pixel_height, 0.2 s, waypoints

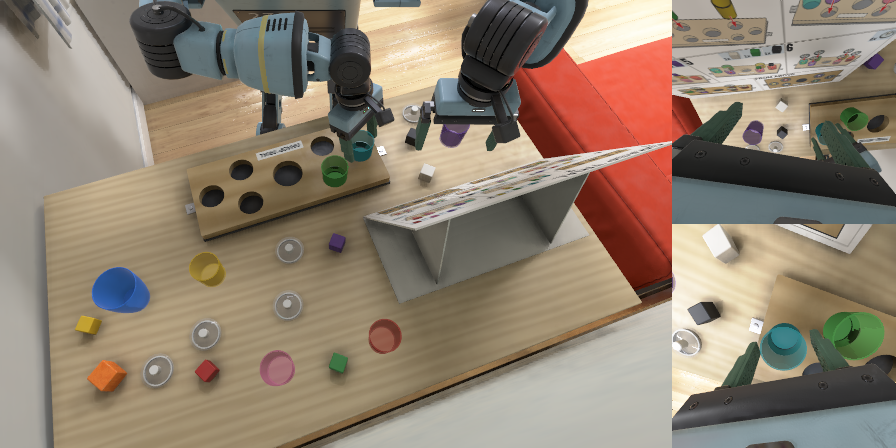R 47 676 494, 13 99 -11, -63 0 -78, 70. L 197 537 395, -1 100 0, -100 -1 1, 110. Base. Camera 732, -1 91 41, 100 1 0

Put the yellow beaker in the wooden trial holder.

R359137078500501500500 L454141195
